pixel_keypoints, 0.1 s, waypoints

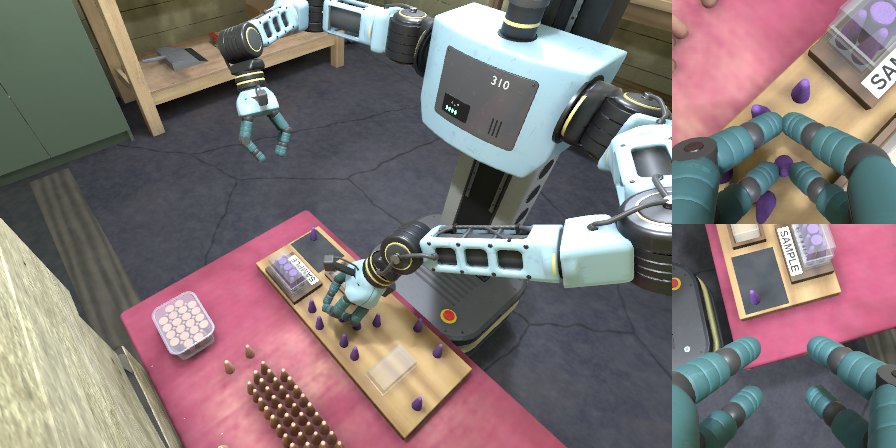R -145 -156 832, 20 92 33, -91 30 -28, 28, tips 19 -22 131, 19 22 131, -19 22 131, -19 -23 131. L 1 158 731, -50 55 67, 9 -73 68, 0, tips 19 6 131, 19 -8 131, -19 -11 131, -19 11 131. Base. Camera 710, 0 -68 -73

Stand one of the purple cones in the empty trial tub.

R418308500t500500500i500500500m500500500r500500500 L535573488500610490499624490t500496498i500505497m500506498r500494498 B500500500
